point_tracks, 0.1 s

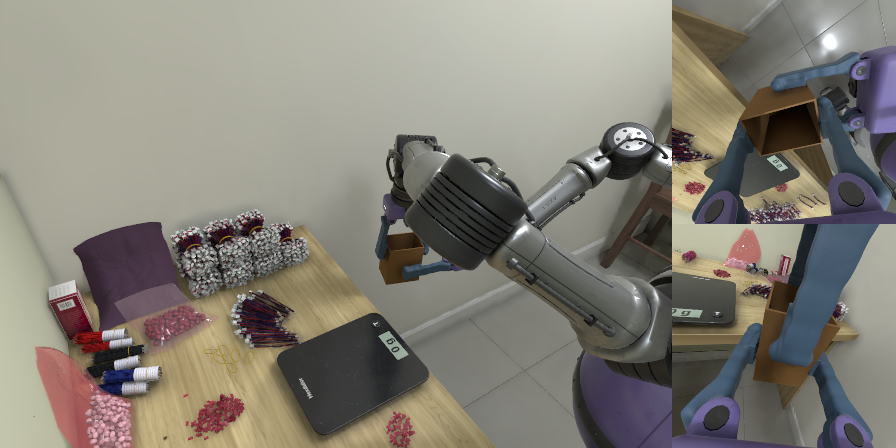R 143 77 902, -97 23 -5, -18 -58 80, 52. L 133 49 878, -2 81 59, 98 -9 16, 74. Camera 649, 2 -81 -59
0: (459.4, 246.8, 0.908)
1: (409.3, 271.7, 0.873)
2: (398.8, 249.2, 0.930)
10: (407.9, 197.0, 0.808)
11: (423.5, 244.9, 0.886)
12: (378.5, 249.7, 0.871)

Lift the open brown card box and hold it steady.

0: (459.4, 246.8, 0.908)
1: (409.1, 271.2, 0.874)
2: (399.0, 249.6, 0.929)
10: (407.9, 197.0, 0.808)
11: (426.5, 244.5, 0.887)
12: (375.4, 250.1, 0.870)
